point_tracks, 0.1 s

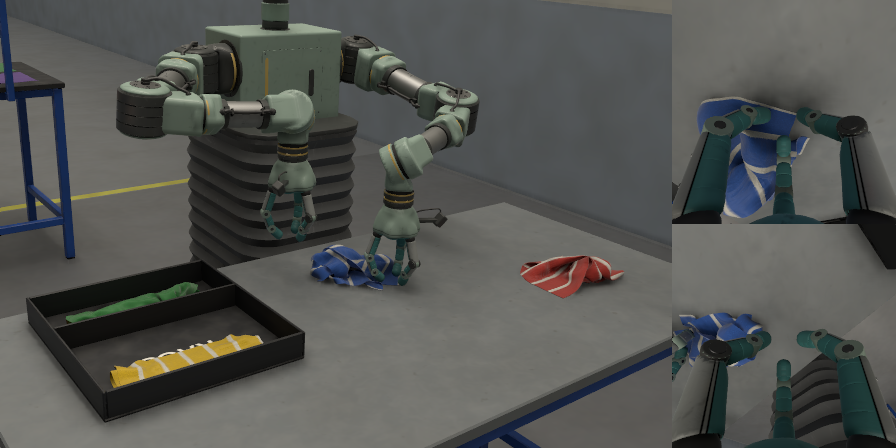R -89 14 1580, -4 94 34, -73 -26 64, 34, tips 0 -25 147, 22 12 147, -22 12 146. L 116 102 1598, -4 94 34, 66 28 -70, 34, tips 0 25 147, 22 -13 147, -22 -13 147. Base. Camera 655, 4 -94 -34
0: (291.3, 172.2, 1.539)
1: (299.8, 233.5, 1.562)
2: (281.1, 226.4, 1.597)
3: (0.000, -0.025, 0.147)
4: (0.022, 0.012, 0.147)
5: (-0.022, 0.012, 0.146)
10: (396.2, 217.6, 1.556)
11: (401.9, 277.8, 1.579)
12: (382.9, 269.0, 1.616)
13: (0.000, 0.025, 0.147)
14: (0.022, -0.013, 0.147)
15: (-0.022, -0.013, 0.147)
base: (0.000, 0.000, 0.000)

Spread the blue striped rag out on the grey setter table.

10: (396.3, 218.8, 1.557)
11: (401.8, 278.9, 1.580)
12: (383.0, 270.2, 1.617)
13: (0.000, 0.025, 0.146)
15: (-0.021, -0.012, 0.146)
